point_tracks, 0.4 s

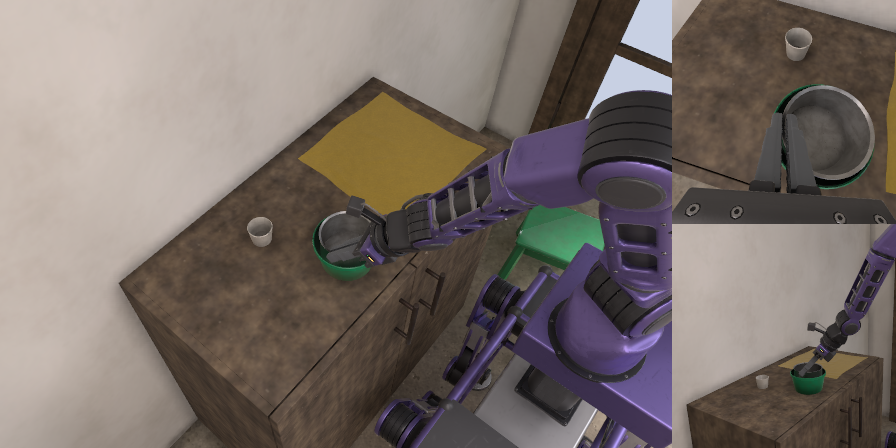R 0 54 1051, -58 22 78, 45 -71 54, 4. Camera 964, 0 -60 -80
0: (377.0, 239.6, 0.957)
1: (331.7, 257.7, 1.045)
2: (337.8, 247.8, 1.058)

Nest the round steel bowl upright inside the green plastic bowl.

0: (377.0, 239.2, 0.956)
1: (329.9, 260.2, 1.040)
2: (339.5, 244.6, 1.061)
